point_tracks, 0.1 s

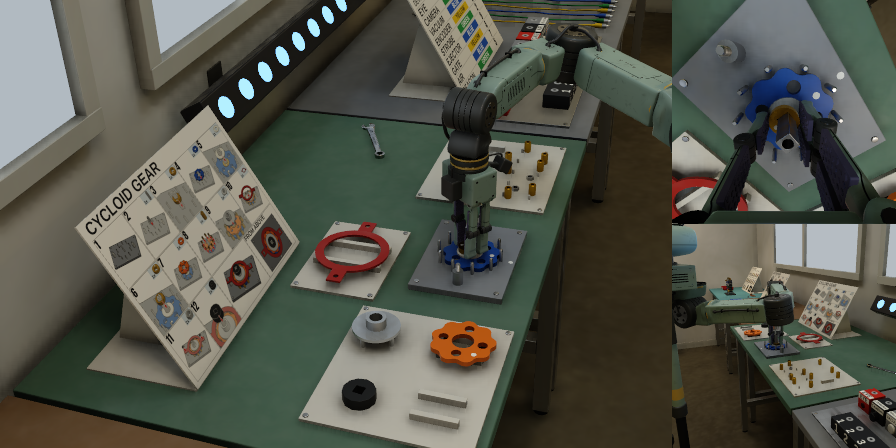R 229 28 1620, 6 85 52, 52 42 -74, 31. Base. Camera 912, -6 -85 -52
0: (468.0, 178.7, 1.558)
1: (457.8, 233.0, 1.639)
2: (476.3, 245.8, 1.601)
base: (0.000, 0.000, 0.000)

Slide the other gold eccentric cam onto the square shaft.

0: (468.0, 178.6, 1.558)
1: (455.2, 231.1, 1.645)
2: (479.1, 247.6, 1.596)
